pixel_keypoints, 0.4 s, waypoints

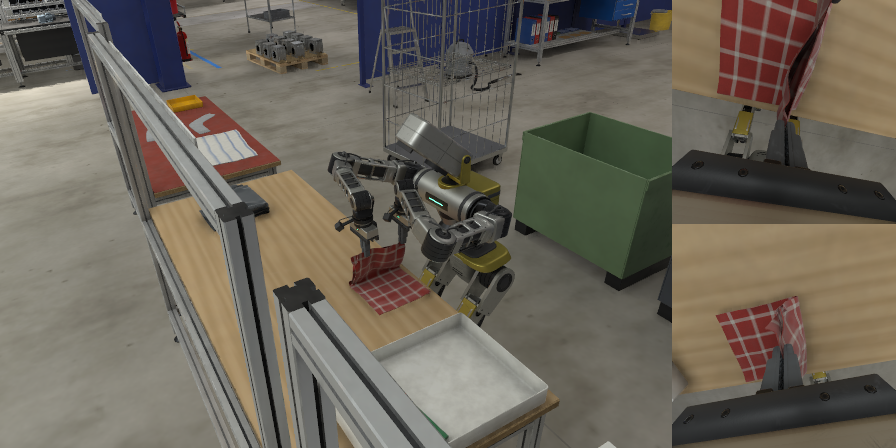R 104 99 1827, 11 84 54, -50 -42 76, 3. L 237 55 1879, 3 83 56, -50 -47 73, 2. Base. Camera 1977, -6 -86 -51

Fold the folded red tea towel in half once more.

R523494509527538511525536506 L564477506560515508566523503 B500500534
